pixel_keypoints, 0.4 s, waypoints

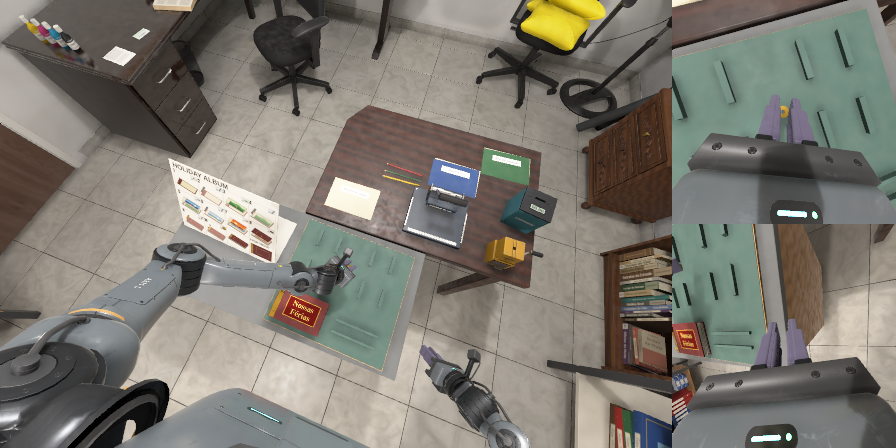R 282 396 785, -21 -13 97, 89 39 24, 14. L 51 153 923, 43 -5 90, 65 70 -28, 15. Base. Camera 979, 0 -36 -93

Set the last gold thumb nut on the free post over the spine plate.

R615731500 L460617436478598451474593446 B500500500
